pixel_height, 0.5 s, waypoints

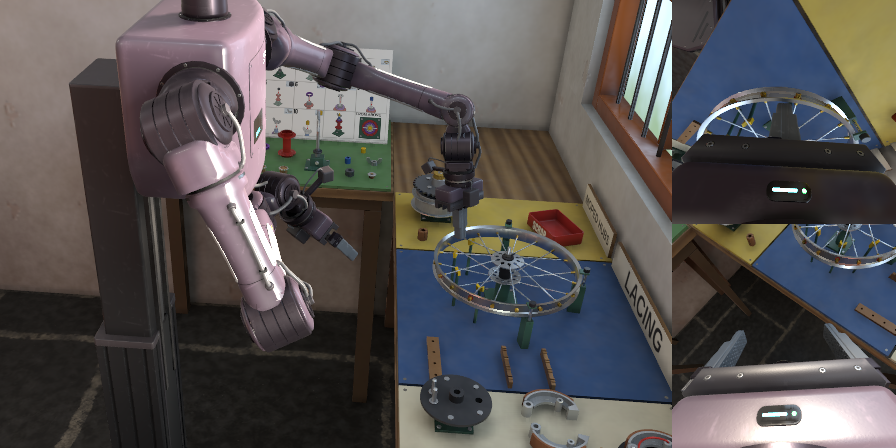R 22 781 1284, 51 75 41, 62 0 -78, 110. L 316 845 1444, 12 98 -14, 77 0 63, 0. Base. Camera 952, 2 50 87, 100 -4 0

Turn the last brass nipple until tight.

R332240171 L459232106500500500513 B500500500
